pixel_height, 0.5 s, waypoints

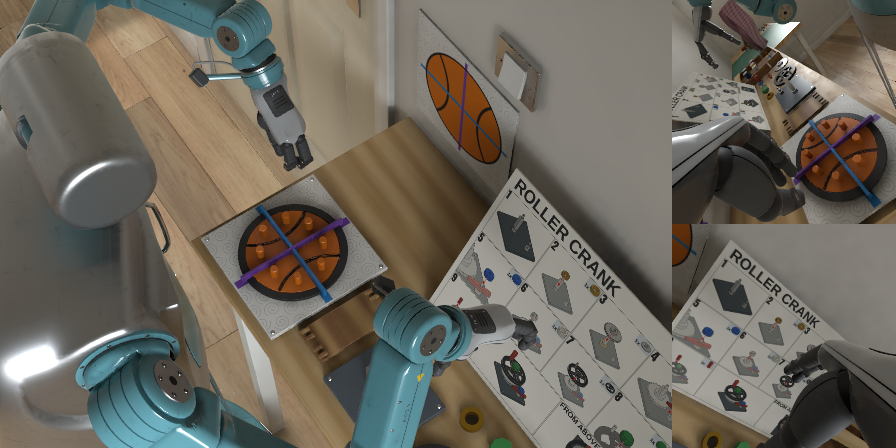R 126 1341 610, 0 100 0, 93 0 38, 96, tips 15 -12 123, 21 106 124, 4 106 125. L -143 1434 992, 0 100 0, -59 0 81, 15, tips 15 -32 124, 21 -61 125, 4 -62 126. Camera 1576, -4 86 52, 100 4 0

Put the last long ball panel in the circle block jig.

done
